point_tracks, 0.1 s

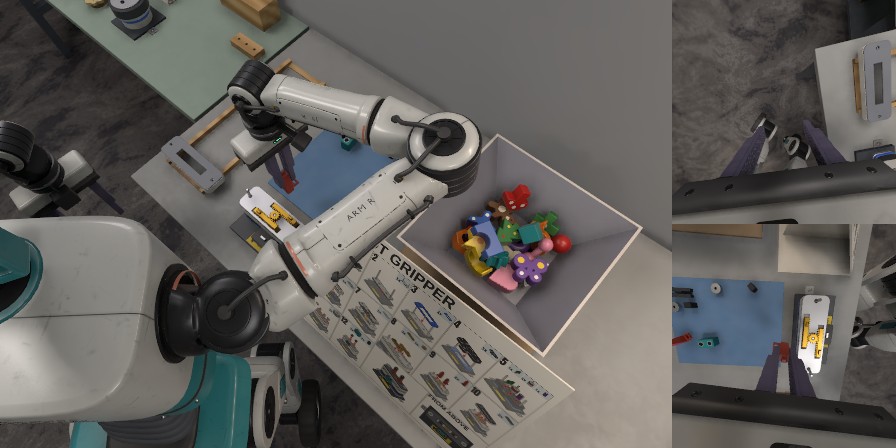R -104 -94 887, 7 42 91, -74 63 -23, 16. L -484 -8 904, 7 43 90, 73 -64 25, 70. Base. Camera 900, -7 -42 -90
0: (271.6, 141.2, 0.778)
1: (290.3, 170.8, 0.891)
2: (276.5, 181.5, 0.882)
10: (62.5, 190.2, 0.795)
11: (117.6, 205.2, 0.915)
12: (80.0, 233.2, 0.893)
base: (0.000, 0.000, 0.000)

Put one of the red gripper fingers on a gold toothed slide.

0: (268.2, 151.0, 0.754)
1: (284.5, 182.8, 0.865)
2: (276.7, 189.3, 0.860)
10: (62.4, 190.3, 0.795)
11: (117.6, 205.2, 0.915)
12: (79.9, 233.2, 0.892)
